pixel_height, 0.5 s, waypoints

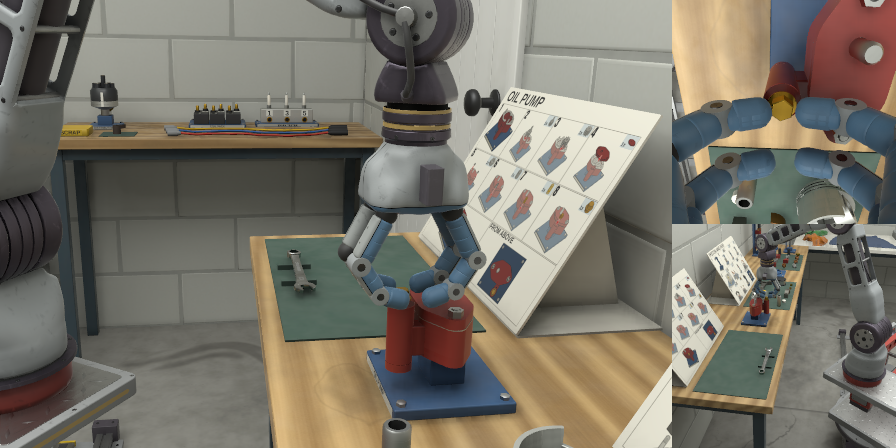R 71 237 603, 0 100 0, 97 0 23, 13, tips 19 -14 131, 18 15 130, -18 14 131, -18 -14 130. Camera 343, 0 26 96, 100 -2 0

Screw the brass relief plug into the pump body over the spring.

R419297106500401499490t500503500i500495500m500495500r500505500
